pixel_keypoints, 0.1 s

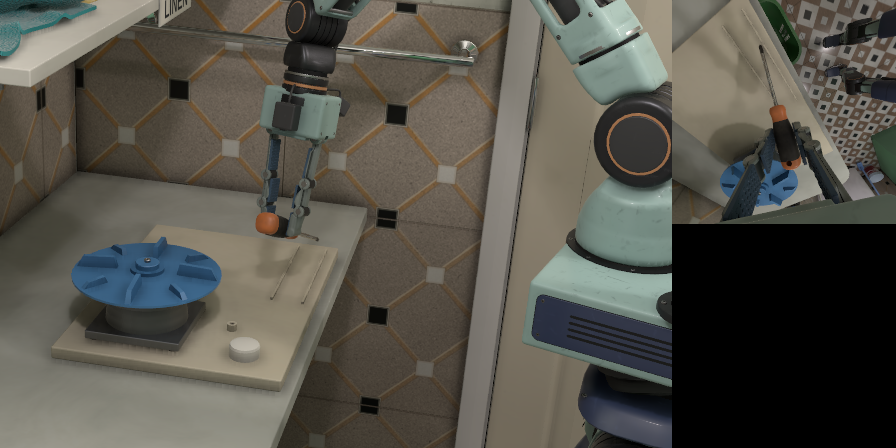R -77 -9 1598, -18 97 17, 89 23 -39, 32. Base. Camera 752, 7 -92 -38

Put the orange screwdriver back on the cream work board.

R461399507450514516462517526 B500500500
